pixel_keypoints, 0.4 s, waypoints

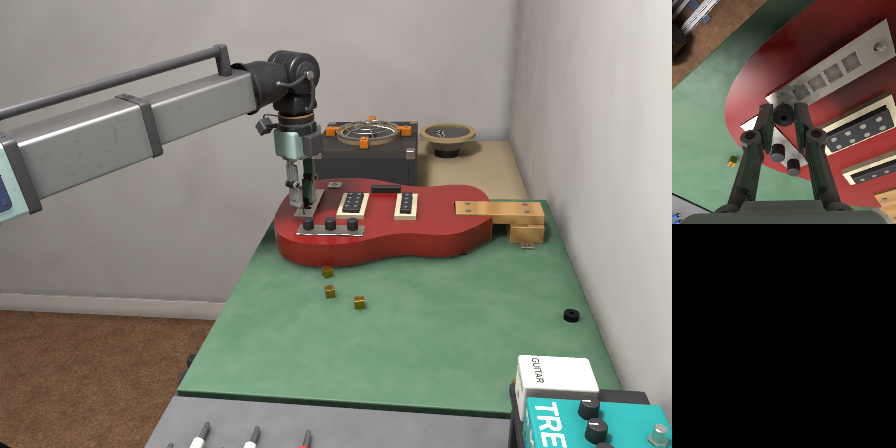R -61 -51 1098, 5 90 43, 66 -36 66, 20. Base. Camera 526, -5 -90 -44

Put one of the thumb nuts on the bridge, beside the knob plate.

R462373503463468509471463497
